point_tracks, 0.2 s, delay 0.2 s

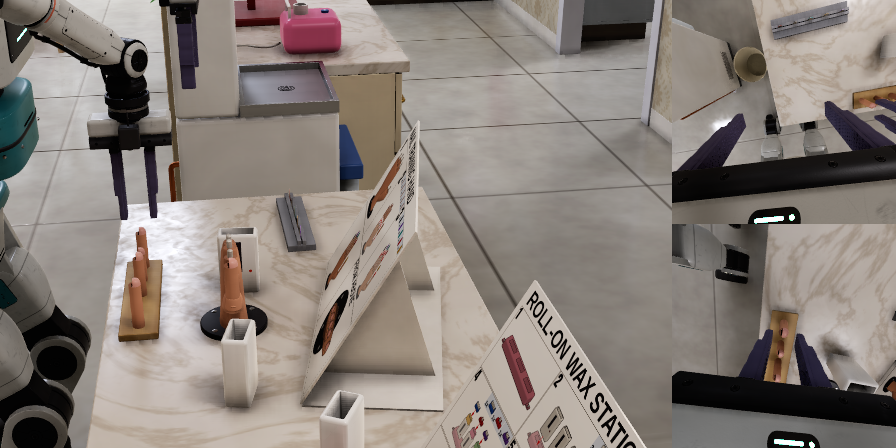R -327 -23 1698, 1 91 41, 99 -7 11, 36. L -267 -280 1875, 1 91 42, 9 42 -91, 128. Base. Camera 802, -1 -91 -42
0: (130.7, 140.9, 1.648)
1: (120.5, 210.3, 1.695)
2: (154.9, 208.1, 1.701)
10: (184.4, 4.5, 1.825)
11: (187.5, 81.6, 1.808)
12: (191.0, 58.9, 1.942)
base: (0.000, 0.000, 0.000)

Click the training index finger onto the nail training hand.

0: (130.8, 145.3, 1.651)
1: (120.7, 214.4, 1.698)
2: (155.0, 212.2, 1.704)
10: (184.4, 4.3, 1.825)
11: (187.5, 81.5, 1.808)
12: (191.0, 58.8, 1.942)
